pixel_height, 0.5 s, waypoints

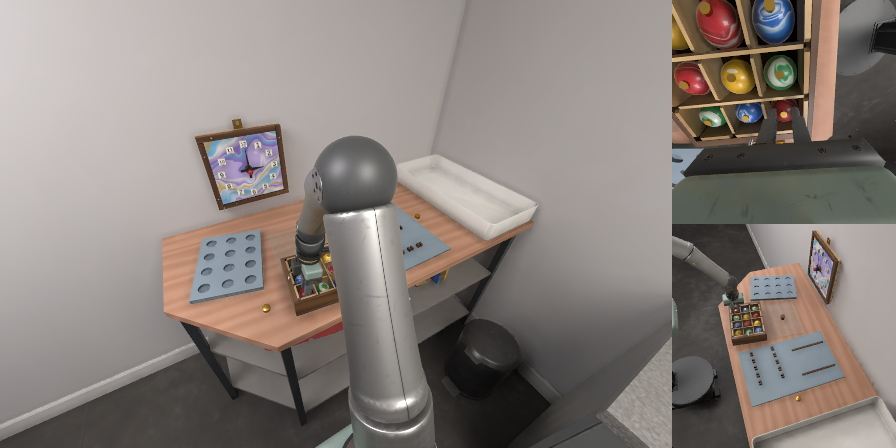R -89 636 495, -12 99 -7, 37 -2 -93, 19. Camera 703, 0 62 78, 100 0 0

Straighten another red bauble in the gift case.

R305287068500500500488
